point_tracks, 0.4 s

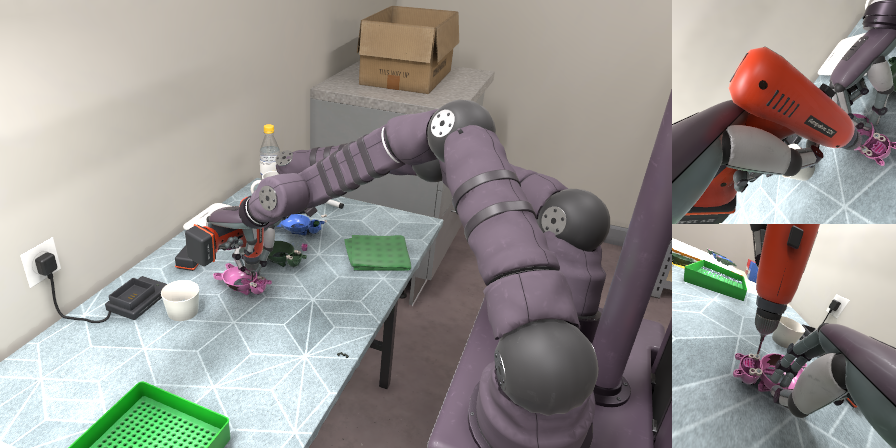R -199 113 1395, -15 98 12, -76 -4 -64, 0, tips 14 35 139, 22 48 140, 5 50 140, -9 36 58, -23 36 52. L -233 72 1227, -30 83 47, 71 52 -47, 0, tips 57 -41 128, 17 -20 80, 6 -24 73, -8 -21 68, -19 -20 78. Camera 1505, 2 -87 -50
0: (259.7, 220.9, 1.381)
1: (256.7, 269.5, 1.401)
2: (249.6, 269.6, 1.388)
3: (0.014, 0.035, 0.139)
4: (0.022, 0.048, 0.140)
5: (0.005, 0.050, 0.140)
6: (-0.009, 0.036, 0.058)
7: (-0.023, 0.036, 0.052)
10: (237.9, 209.4, 1.170)
11: (228.6, 259.3, 1.222)
12: (222.7, 254.1, 1.231)
13: (0.057, -0.041, 0.128)
14: (0.017, -0.020, 0.080)
15: (0.006, -0.024, 0.073)
16: (-0.008, -0.021, 0.068)
17: (-0.019, -0.020, 0.078)

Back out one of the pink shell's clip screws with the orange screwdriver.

0: (259.7, 221.0, 1.381)
1: (256.7, 269.5, 1.401)
2: (249.6, 269.7, 1.389)
3: (0.015, 0.059, 0.129)
4: (0.021, 0.038, 0.135)
5: (0.005, 0.037, 0.133)
10: (237.5, 208.5, 1.169)
11: (228.5, 258.5, 1.221)
12: (222.6, 253.3, 1.231)
13: (0.074, -0.051, 0.117)
14: (0.017, -0.017, 0.075)
15: (0.005, -0.029, 0.070)
16: (-0.009, -0.025, 0.066)
17: (-0.018, -0.018, 0.071)
